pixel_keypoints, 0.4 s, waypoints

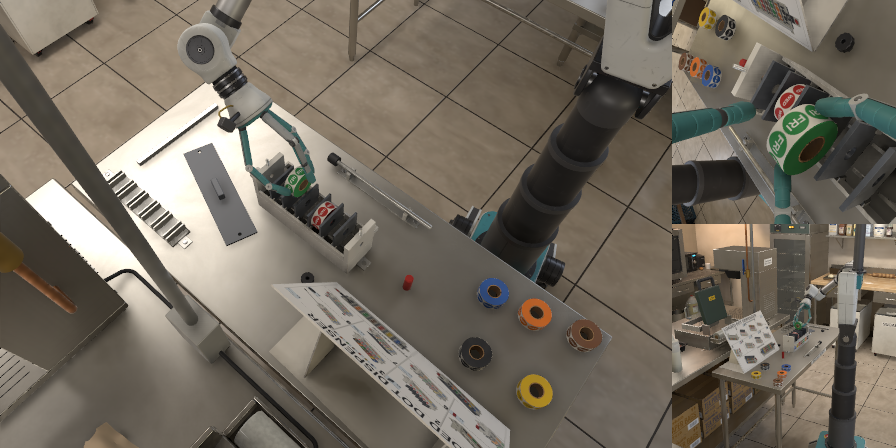R -66 -87 1006, 56 75 34, -51 -1 86, 58, tips 0 -34 199, 32 17 200, -32 17 200. Base. Camera 998, 1 -48 -88

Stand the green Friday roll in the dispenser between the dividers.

R430375531474445539458448524t500500501i474496495m526495495 B500500500
